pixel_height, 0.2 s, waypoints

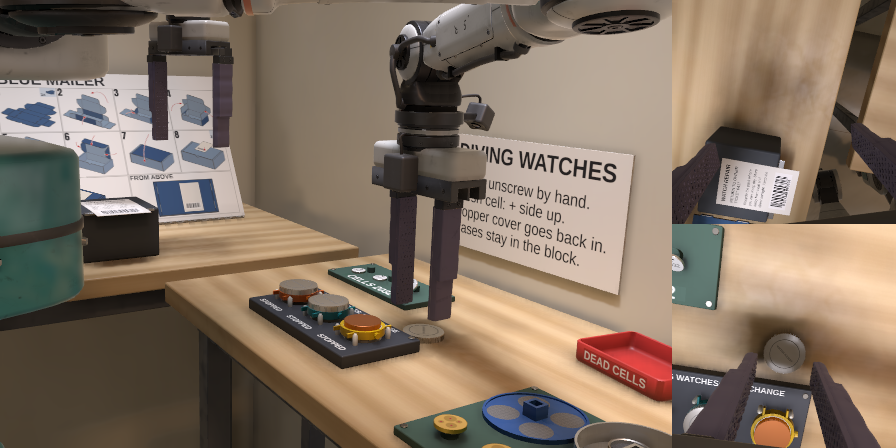R 98 234 743, 1 100 0, 55 0 -84, 52. L -218 97 1093, 0 100 0, 78 0 -62, 128. Base. Camera 277, 1 20 98, 100 -3 0

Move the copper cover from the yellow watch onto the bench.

R391283066499500500494 L188135180 B500500500
